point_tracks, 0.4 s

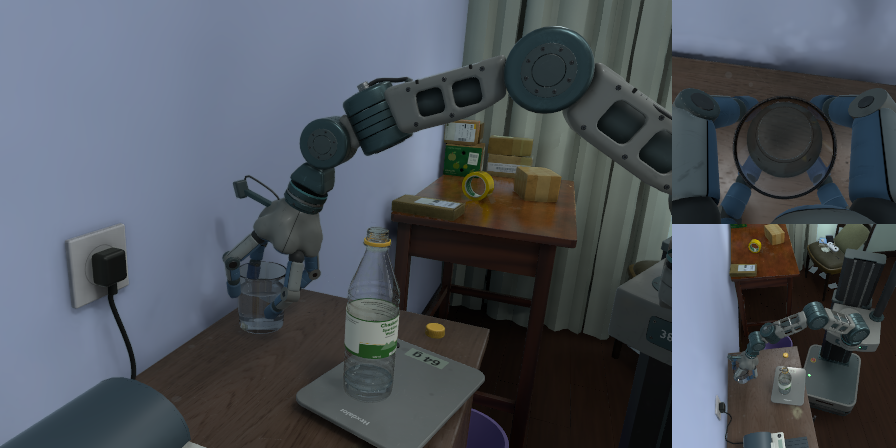R -115 105 822, -41 84 35, 81 16 57, 71, tips 0 -45 157, 47 0 157, 0 45 157, -45 0 157. Camera 404, 4 -96 -28
0: (290.9, 225.6, 0.780)
1: (235.3, 287.0, 0.796)
2: (286.9, 292.0, 0.848)
3: (0.000, -0.045, 0.157)
4: (0.047, 0.000, 0.157)
5: (0.000, 0.045, 0.157)
6: (-0.045, 0.000, 0.157)

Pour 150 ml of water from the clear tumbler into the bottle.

0: (295.2, 184.8, 0.756)
1: (240.6, 248.5, 0.776)
2: (284.6, 255.3, 0.821)
3: (0.000, -0.029, 0.152)
4: (0.021, 0.000, 0.149)
5: (0.000, 0.020, 0.149)
6: (-0.019, 0.000, 0.149)
